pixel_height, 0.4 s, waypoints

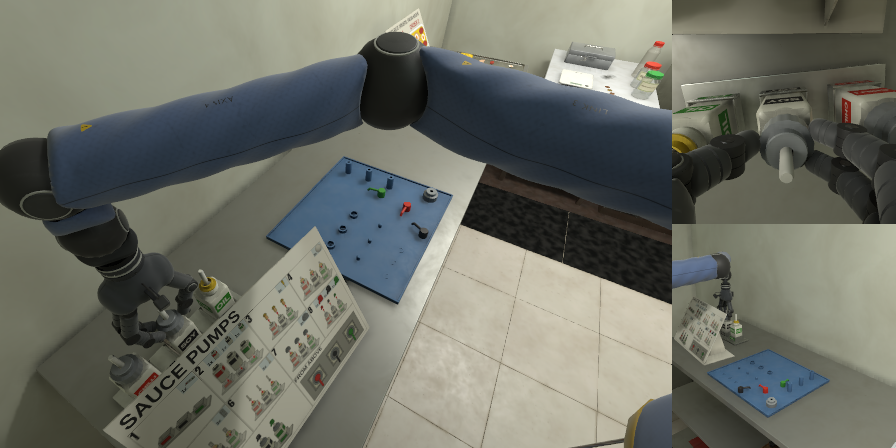R -325 586 283, -1 100 0, -64 0 -77, 38, tips 0 -31 176, 15 30 178, -15 29 178. Base. Camera 729, 0 74 67, 100 -1 0

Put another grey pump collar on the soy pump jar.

R168318144500589500485t500511497i500490497m500490498 B500500500
